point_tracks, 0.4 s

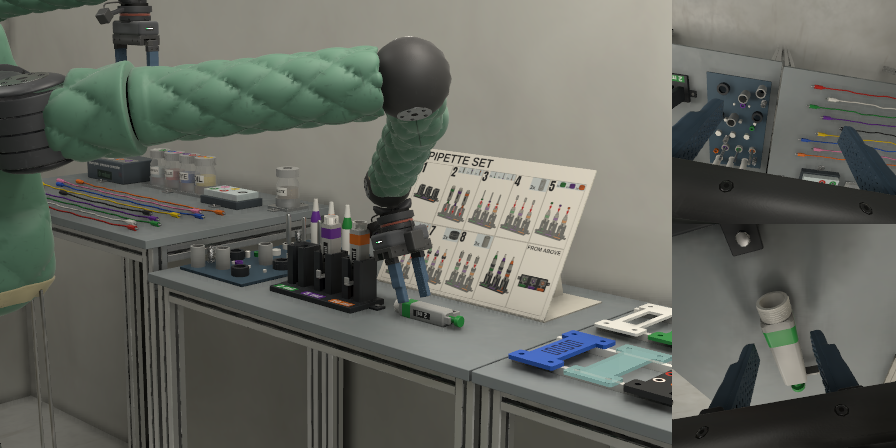R 143 128 2056, 23 97 -3, 71 -14 69, 50. L -411 -297 2302, 0 98 20, -65 -16 74, 110. Camera 591, 0 -98 -20
0: (397.5, 229.2, 2.061)
1: (399.7, 295.9, 2.032)
2: (424.7, 289.0, 2.081)
10: (134.2, 20.3, 2.278)
11: (120.4, 77.4, 2.350)
12: (152.8, 81.1, 2.254)

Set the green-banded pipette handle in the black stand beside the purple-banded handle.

0: (397.1, 241.5, 2.066)
1: (406.6, 306.2, 2.051)
2: (417.4, 303.1, 2.071)
10: (134.4, 20.3, 2.277)
11: (120.5, 77.4, 2.350)
12: (153.0, 81.2, 2.254)
